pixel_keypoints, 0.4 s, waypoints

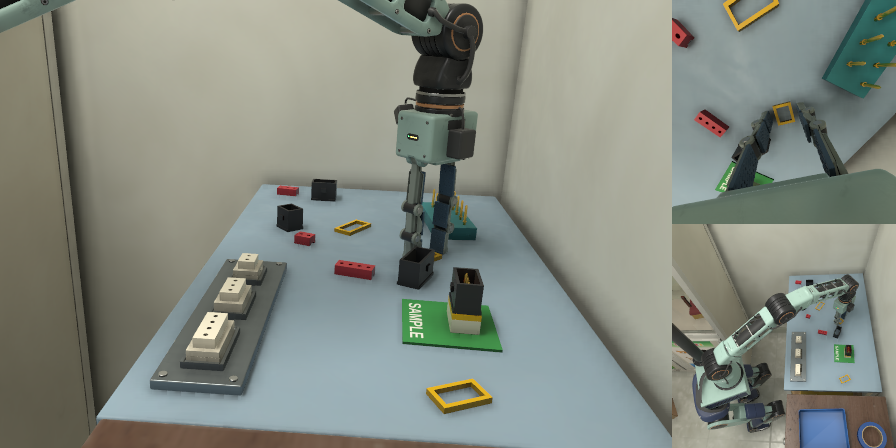R 127 25 816, -4 95 32, 75 -19 64, 45. Base. Camera 301, 4 -95 -32

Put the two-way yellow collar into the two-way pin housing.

R596399500584526518592522482 B500500500
